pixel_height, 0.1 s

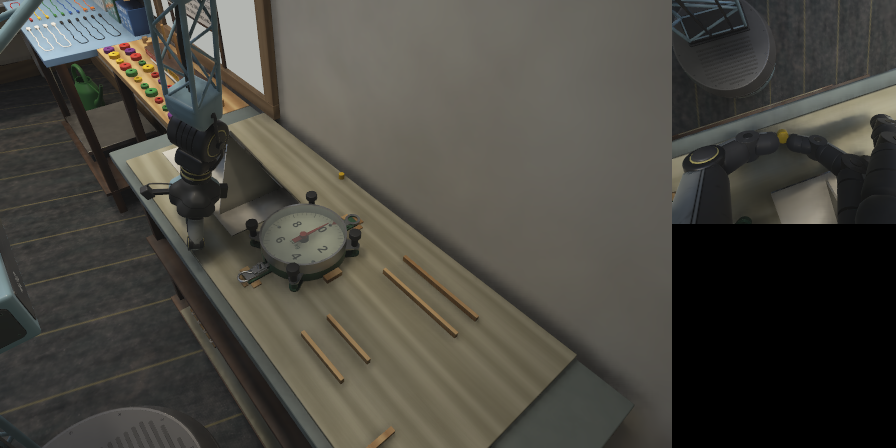R -316 695 688, -25 97 1, -30 -9 95, 8, tips 0 -18 158, 30 114 165, 0 13 161, -30 115 165. Camera 722, 1 69 72, 100 -1 0

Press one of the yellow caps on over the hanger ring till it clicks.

R189226055500500500492t500506496i500496503m500490494r500496503
